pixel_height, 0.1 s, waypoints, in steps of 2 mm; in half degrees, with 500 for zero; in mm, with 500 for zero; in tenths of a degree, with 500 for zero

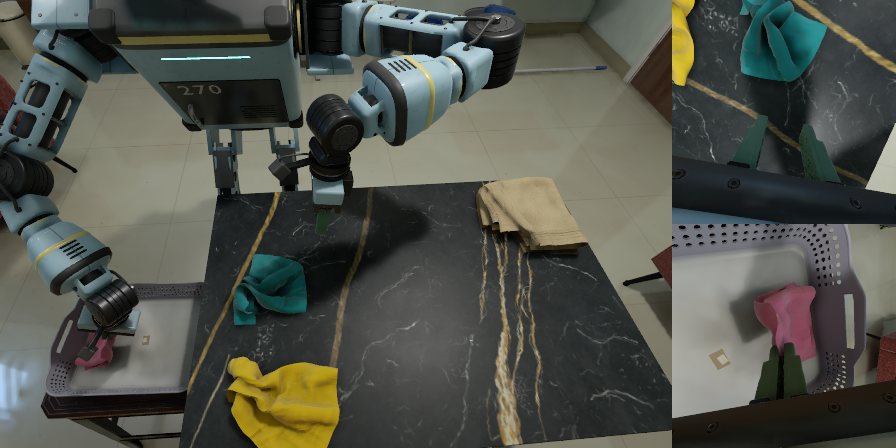R -545 859 281, -48 88 -3, -88 -48 -5, 3. L -24 549 404, -12 98 -13, -8 12 99, 37. Base. Camera 1471, 1 81 58, 100 -1 0

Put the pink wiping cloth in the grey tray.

R117335298500500503497 L319218461500500500500 B500501500
